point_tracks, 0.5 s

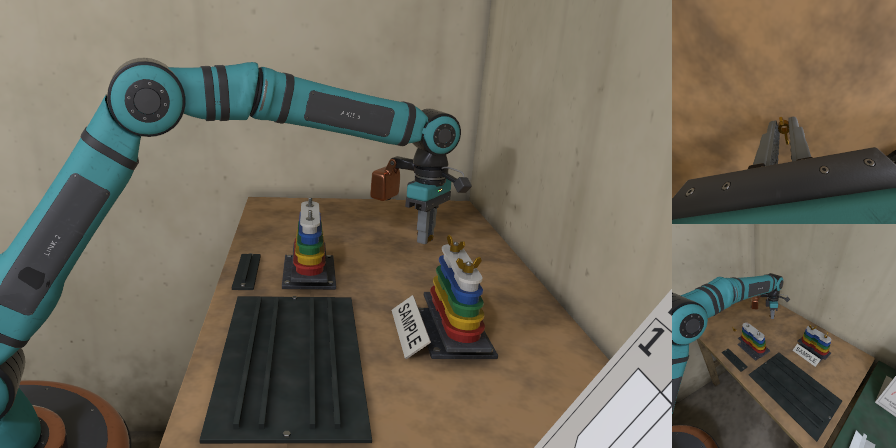R 191 26 1240, -3 94 33, -60 24 -76, 15. Camera 465, 3 -94 -33
0: (429.1, 180.7, 1.201)
1: (428.4, 233.2, 1.253)
2: (420.4, 237.4, 1.227)

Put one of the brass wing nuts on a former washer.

0: (392.7, 147.6, 1.119)
1: (392.4, 205.6, 1.169)
2: (385.3, 208.6, 1.148)
